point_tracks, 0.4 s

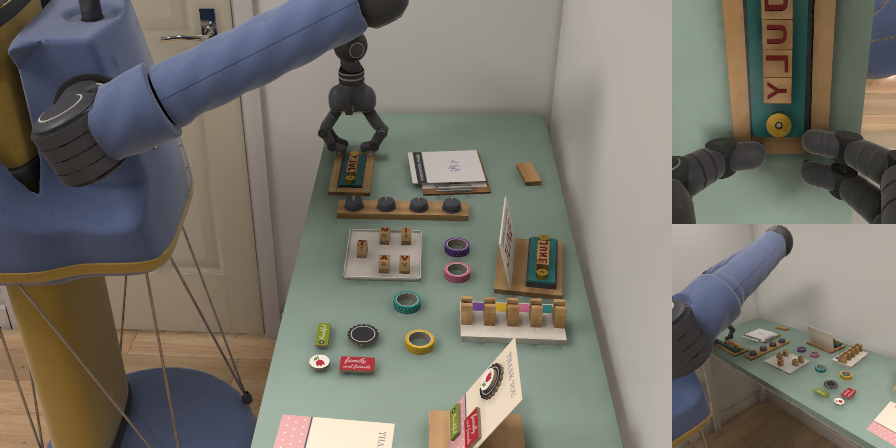R 43 -178 2089, 4 85 53, -98 -6 17, 30, tips 0 -27 158, 15 25 160, -15 26 160. Base. Camera 985, -4 -85 -53
0: (351.4, 103.1, 2.025)
1: (363.2, 149.5, 2.085)
2: (342.8, 148.6, 2.093)
3: (0.000, -0.027, 0.158)
4: (0.015, 0.025, 0.160)
5: (-0.015, 0.026, 0.160)
base: (0.000, 0.000, 0.000)

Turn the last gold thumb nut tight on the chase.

0: (352.6, 107.1, 2.006)
1: (364.2, 153.4, 2.067)
2: (343.2, 153.1, 2.072)
base: (0.000, 0.000, 0.001)
